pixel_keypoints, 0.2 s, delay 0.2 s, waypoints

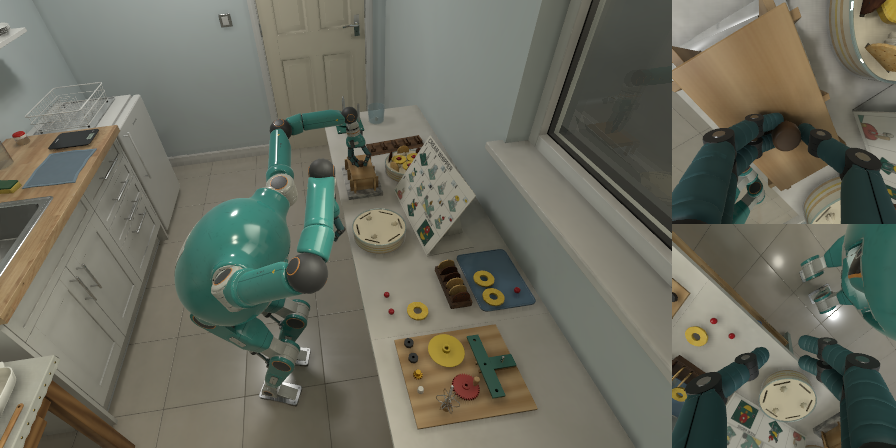R -24 32 1188, 6 73 68, -83 -34 44, 30, tips 0 -24 146, 12 23 147, -12 22 146. L 114 -281 1770, 24 78 58, 88 7 -47, 14, tips 0 22 145, 12 -9 144, -12 -10 145. Base. Camera 1110, -7 -73 -68

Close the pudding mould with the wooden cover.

R488470500497517502486511499i500500500m500499500 L519373500529408499519408502t500503500i500495501m500495501 B500500500
